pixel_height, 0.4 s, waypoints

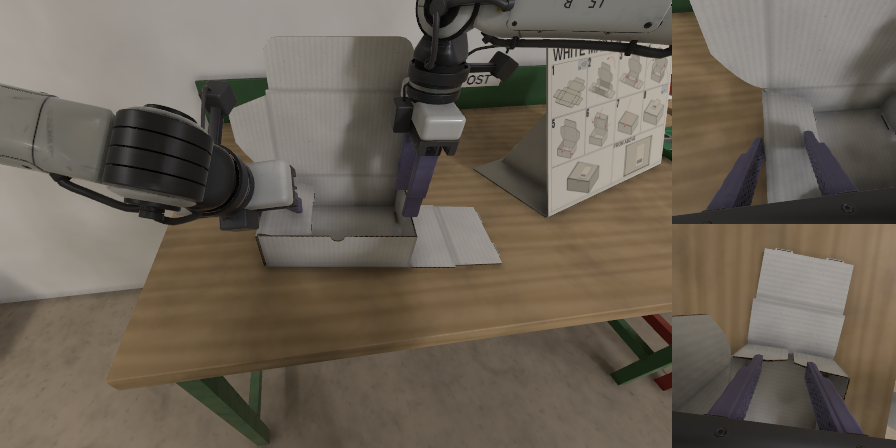R 119 299 367, -1 100 2, 3 2 -100, 57. L -96 307 347, 12 75 65, 99 -16 -1, 54. Base. Head 0 45. Camera 383, 0 71 71, 100 0 0

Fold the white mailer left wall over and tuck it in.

R405201068497500500501 L277219045499500525488 B500500500 E499500
